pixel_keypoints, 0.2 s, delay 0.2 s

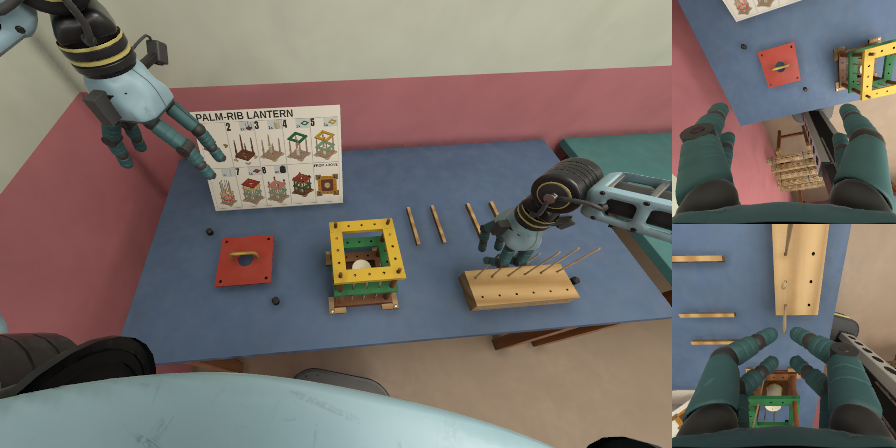R 347 63 590, 0 55 84, 8 83 -54, 12, tips 19 -14 131, 19 14 131, -19 14 131, -19 -14 131. L -248 -101 406, 0 55 84, 98 14 -10, 112, tips 19 66 131, 19 -66 131, -19 -66 131, -19 66 131. Base. Camera 719, 0 -55 -84

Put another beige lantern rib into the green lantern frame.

R684502520651538514656553520t500500500i500499500m500500500r500500500 L282281500377407500297392500 B500500500
